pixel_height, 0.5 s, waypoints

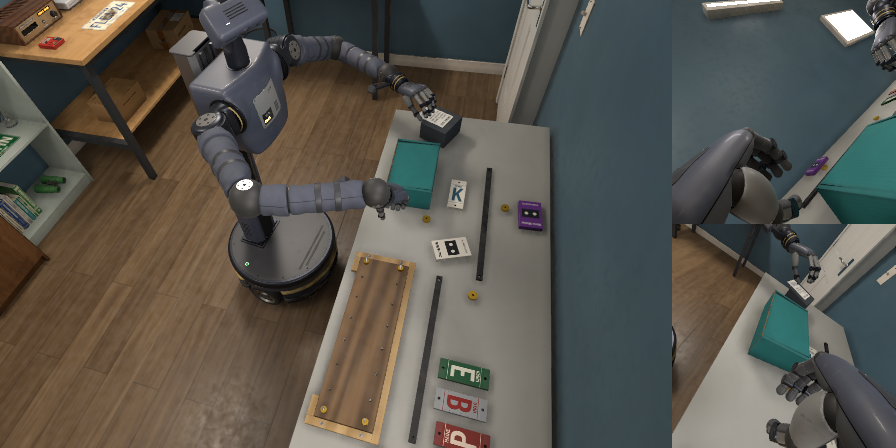R 73 972 773, 0 100 0, 49 0 87, 30, tips 15 25 124, 21 69 125, 4 69 125, -12 70 122, -28 72 109. L 232 979 1199, 43 67 -61, -38 74 55, 30, tips 16 -25 124, 21 -69 125, 4 -69 125, -13 -70 121, -27 -71 109. Base. Camera 1135, -6 80 60, 100 8 0

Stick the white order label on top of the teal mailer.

R385209163500500500501t500499500i500500500m500500500l500500500 L422114155500500500501t500500500i500500500m500500500r500500500 B507501597
